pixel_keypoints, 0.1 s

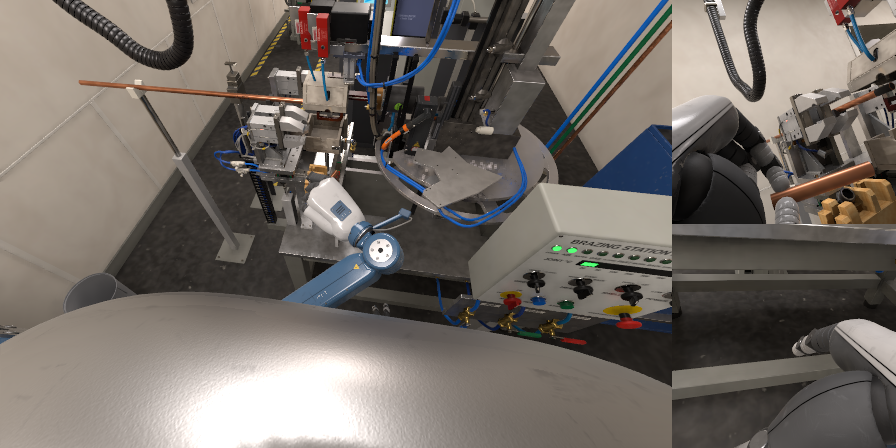R 93 414 1023, -37 35 86, 63 -59 51, 136, tips 86 -28 159, 33 175 164, 6 212 151, -14 54 83, -30 53 77. L -51 -88 746, -40 -22 89, 58 69 43, 0, tips 25 -50 154, 26 -79 157, 9 -64 89, -14 -62 79, -31 -60 72. Camera 1570, 0 -57 -82

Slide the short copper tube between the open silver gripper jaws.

R538659500511684500534636500t500500500i500500500m500501500r500499500l501500500 L491442472472440469465430459t504479490i504519489m500500500r499500499l501500500
